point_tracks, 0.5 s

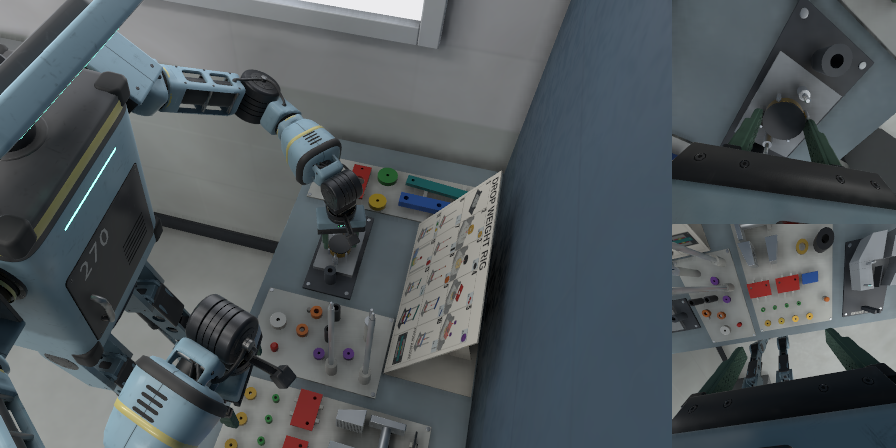R -147 256 886, -1 58 81, -22 79 -57, 110. L 10 46 1372, -1 58 81, -100 6 -6, 58. Base. Camera 1182, 1 -58 -81
0: (231.7, 354.1, 0.788)
1: (254.9, 345.9, 0.923)
2: (229.4, 424.1, 0.849)
10: (339.9, 212.8, 1.274)
11: (323.3, 242.6, 1.369)
12: (354.8, 240.6, 1.374)
base: (0.000, 0.000, 0.000)

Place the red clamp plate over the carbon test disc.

0: (231.8, 354.2, 0.788)
1: (254.9, 346.0, 0.923)
2: (229.4, 424.1, 0.849)
10: (340.3, 207.7, 1.266)
11: (322.4, 238.2, 1.361)
12: (356.5, 236.0, 1.366)
